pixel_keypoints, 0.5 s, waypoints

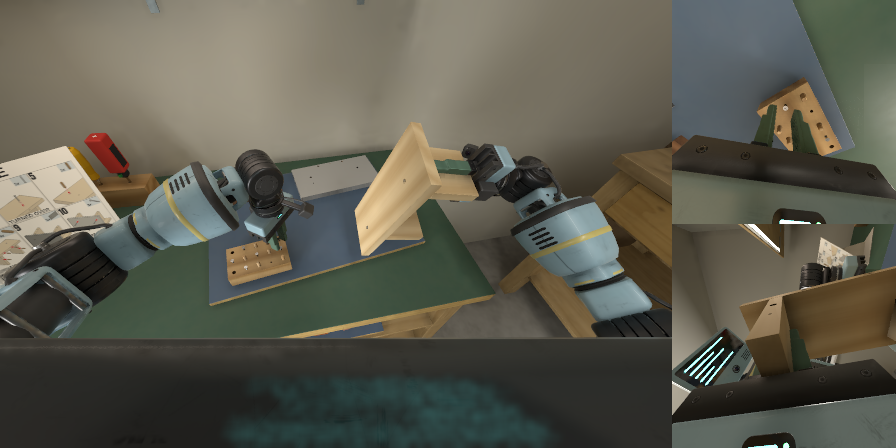R 164 -91 435, -96 -2 -27, -25 45 86, 18. L -141 42 621, 0 64 77, -44 69 -57, 22. Base. Head 0 50. Camera 584, 0 -64 -77

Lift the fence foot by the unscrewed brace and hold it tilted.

R645454545605429528596439490 L433474500437533500447515500
